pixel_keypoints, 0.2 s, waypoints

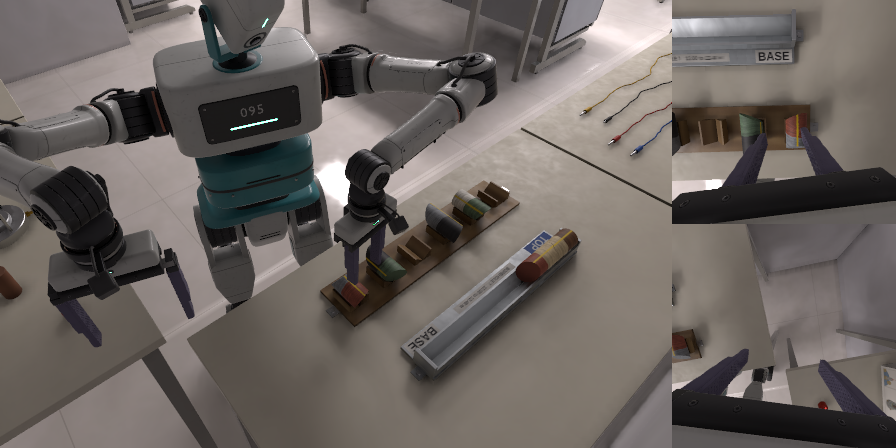R -297 151 719, 2 69 72, -94 26 -22, 128. L 59 91 978, 2 70 72, -69 53 -49, 62. Base. Camera 874, -3 -69 -72

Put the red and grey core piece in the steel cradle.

R279573499356623499257667500 L517507498501581501531552496 B500500500
